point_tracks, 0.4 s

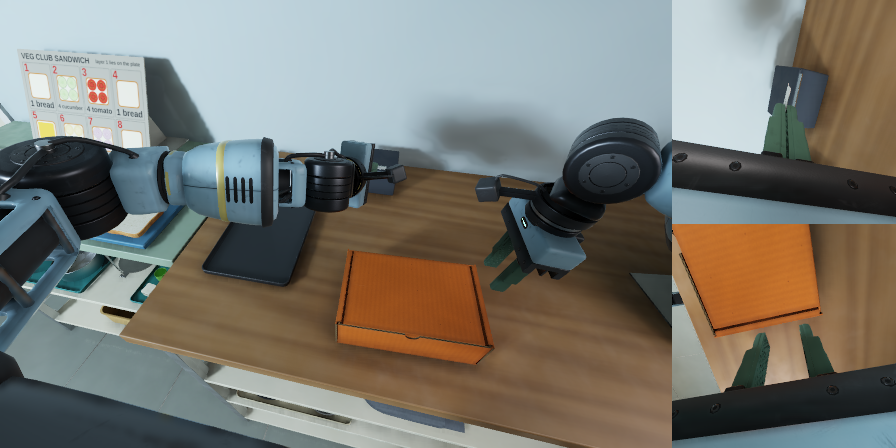R 251 75 440, -14 67 73, 15 -71 68, 35. L 74 -117 591, 42 -28 86, -11 93 35, 0. Base. Camera 491, 0 -70 -71
0: (549.1, 218.3, 0.352)
1: (500.3, 285.9, 0.421)
2: (492.0, 256.9, 0.458)
10: (349.0, 174.7, 0.487)
11: (369.8, 171.8, 0.594)
12: (371.2, 162.2, 0.587)
base: (0.000, 0.000, 0.000)

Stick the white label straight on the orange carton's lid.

0: (549.2, 218.1, 0.352)
1: (500.4, 285.9, 0.421)
2: (492.1, 256.8, 0.458)
10: (373.6, 201.2, 0.426)
11: (391.2, 192.4, 0.533)
12: (393.0, 182.0, 0.526)
